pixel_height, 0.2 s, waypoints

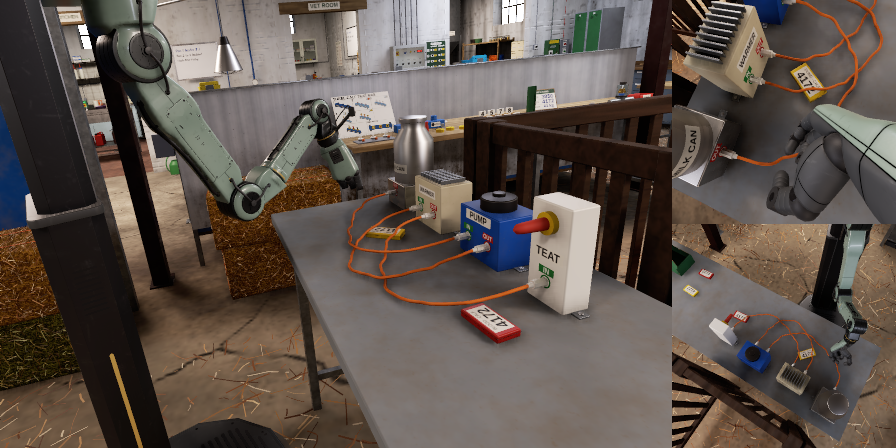R 35 350 1373, 27 64 72, 23 68 -69, 16, tips 22 32 129, 23 81 130, 8 52 90, -13 48 80. Base. Camera 482, -3 34 94, 100 9 0

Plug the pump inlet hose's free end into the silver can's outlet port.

R359180131494503490501t500499500i500501500m500501500r500500499 B500500500
